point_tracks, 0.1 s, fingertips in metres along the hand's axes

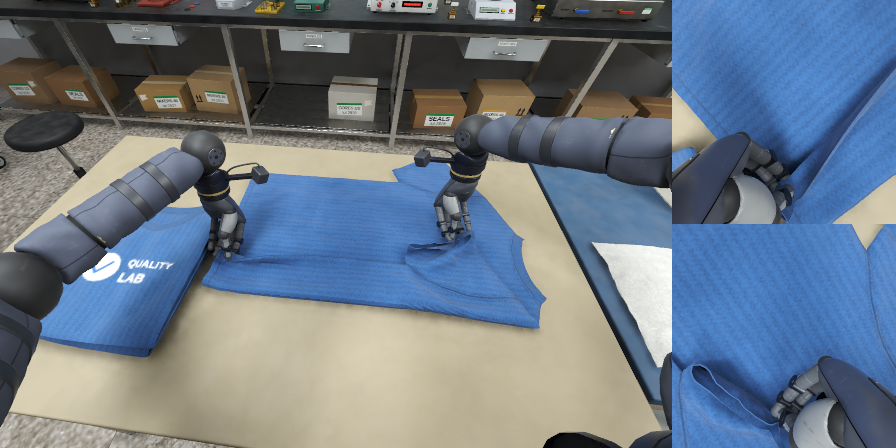R 261 29 656, 17 99 2, -15 0 99, 0, tips 14 53 118, 21 54 124, 4 57 125, -12 51 122, -28 53 109. L -232 67 627, -13 99 2, -12 1 -99, 0, tips 17 -50 119, 20 -62 126, 4 -56 124, -12 -52 122, -28 -54 110. Base. Head -7 49. Camera 550, 0 -66 -75
0: (443.9, 182.5, 0.653)
1: (454.9, 236.1, 0.646)
2: (450.0, 235.7, 0.666)
3 thumb: (0.014, 0.053, 0.118)
4 index: (0.021, 0.054, 0.124)
5 middle: (0.004, 0.057, 0.125)
6 ring: (-0.012, 0.051, 0.122)
7 little: (-0.028, 0.053, 0.109)
10: (233.2, 198.3, 0.624)
11: (223.7, 254.9, 0.617)
12: (228.3, 253.8, 0.637)
13 thumb: (0.017, -0.050, 0.119)
14 index: (0.020, -0.062, 0.126)
15 middle: (0.004, -0.056, 0.124)
16 ring: (-0.012, -0.052, 0.122)
17 little: (-0.028, -0.054, 0.110)
base: (0.000, 0.000, 0.000)
head: (-0.121, 0.850)

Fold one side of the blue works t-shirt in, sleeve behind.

0: (442.3, 183.3, 0.659)
1: (454.5, 236.3, 0.649)
2: (449.6, 236.1, 0.669)
3 thumb: (0.020, 0.076, 0.103)
4 index: (0.020, 0.036, 0.114)
5 middle: (0.005, 0.045, 0.120)
10: (234.3, 198.5, 0.630)
11: (223.8, 254.5, 0.619)
12: (228.4, 253.8, 0.639)
13 thumb: (0.021, -0.075, 0.103)
14 index: (0.020, -0.035, 0.115)
15 middle: (0.005, -0.047, 0.120)
17 little: (-0.028, -0.055, 0.110)
head: (-0.119, 0.850)
